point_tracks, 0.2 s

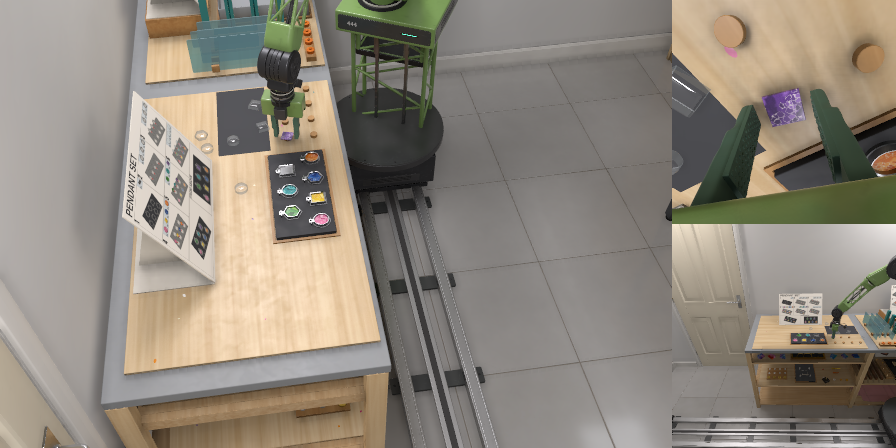R -138 -249 2003, 3 66 75, 98 12 -14, 47. Base. Camera 1359, -3 -66 -75
0: (282.3, 100.6, 1.912)
1: (274.4, 133.1, 2.007)
2: (297.6, 135.5, 1.998)
base: (0.000, 0.000, 0.000)

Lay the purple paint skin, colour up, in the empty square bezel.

0: (282.4, 101.8, 1.915)
1: (274.4, 134.3, 2.010)
2: (297.6, 136.6, 2.001)
